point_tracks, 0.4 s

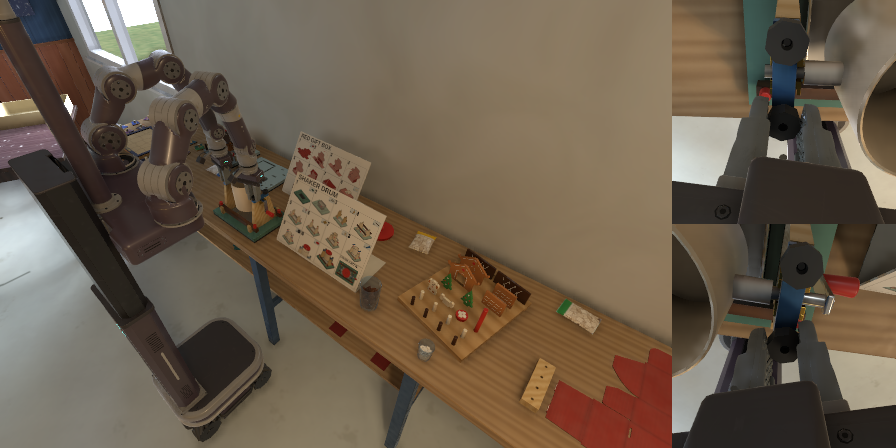R -326 -109 1372, 0 76 65, 94 23 -26, 22. L -470 -191 1468, 0 76 65, 65 50 -58, 24. Base. Camera 993, 0 -76 -65
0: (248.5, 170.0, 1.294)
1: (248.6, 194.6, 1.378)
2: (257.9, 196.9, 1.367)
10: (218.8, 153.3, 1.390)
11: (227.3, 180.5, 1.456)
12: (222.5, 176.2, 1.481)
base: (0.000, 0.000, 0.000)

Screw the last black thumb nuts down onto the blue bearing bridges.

0: (248.6, 170.1, 1.295)
1: (252.8, 193.5, 1.386)
2: (254.0, 198.6, 1.359)
10: (218.8, 153.4, 1.391)
11: (223.1, 180.8, 1.455)
12: (226.7, 176.2, 1.483)
